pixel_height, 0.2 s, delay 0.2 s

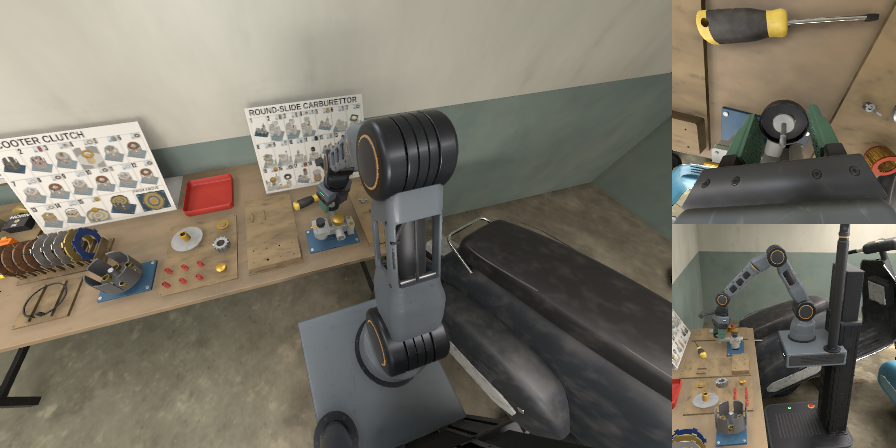R -15 576 516, -12 98 14, 76 0 65, 55. Base. Head -17 54. Camera 650, 0 80 59, 100 0 0

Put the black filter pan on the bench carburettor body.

R330202071500500500515 B500500500
